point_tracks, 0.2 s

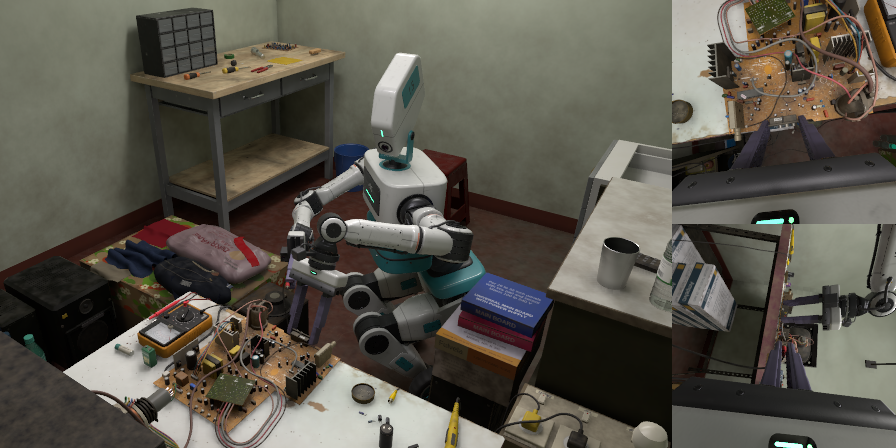R -121 154 1493, -5 47 -88, 0 -88 -47, 9. L -76 255 1304, -26 96 14, -81 -29 52, 54. Camera 866, 1 -88 -47
0: (294.8, 257.2, 1.599)
1: (289.9, 285.3, 1.500)
2: (289.5, 276.2, 1.486)
10: (315.2, 284.2, 1.288)
11: (290.1, 326.6, 1.323)
12: (314.6, 339.0, 1.285)

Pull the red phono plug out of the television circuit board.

0: (294.8, 257.2, 1.599)
1: (289.8, 284.0, 1.498)
2: (289.6, 277.6, 1.488)
10: (314.9, 284.9, 1.286)
11: (287.7, 326.7, 1.324)
12: (316.6, 341.1, 1.279)
